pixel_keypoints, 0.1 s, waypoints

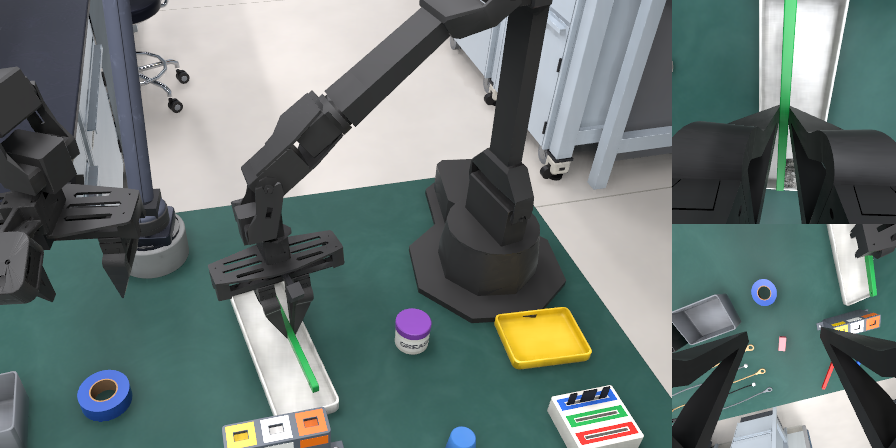R -235 62 643, 6 74 67, 100 -6 -3, 66. L -58 123 832, 9 84 54, -93 26 -26, 7. Camera 679, 0 -76 -65

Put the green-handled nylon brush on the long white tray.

R204448500204600500294594500 L432538510437662510454654509
